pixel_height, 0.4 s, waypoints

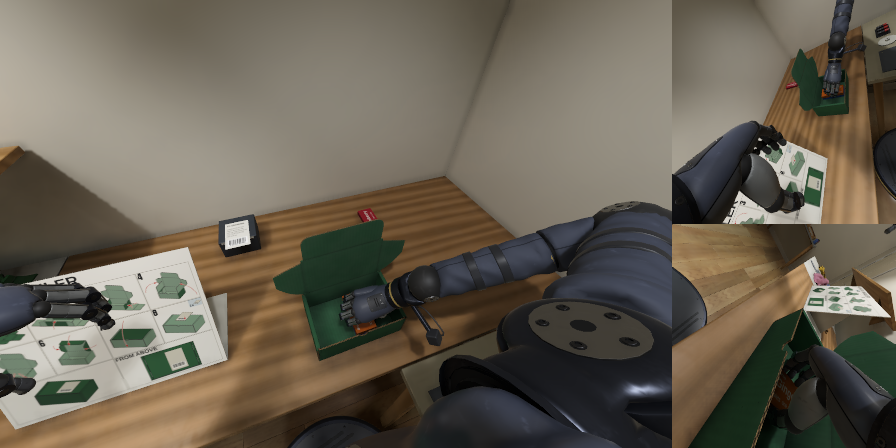R 66 629 286, -14 93 33, -94 -3 -33, 51, tips 14 14 124, 21 80 126, 5 81 126, -13 74 121, -27 76 109. L -341 329 105, 3 100 4, -53 5 -85, 72, tips 15 -3 124, 21 -90 126, 4 -91 125, -13 -91 122, -28 -93 108. Base. Head -28 45. Camera 665, 0 71 71, 100 0 0

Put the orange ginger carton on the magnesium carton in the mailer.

R360314035500500500507t500496500i500504500m500504500r500504500l500504500 L064348336500500500501t500500501i500500500m500500500r500500500l500500500 B500500500
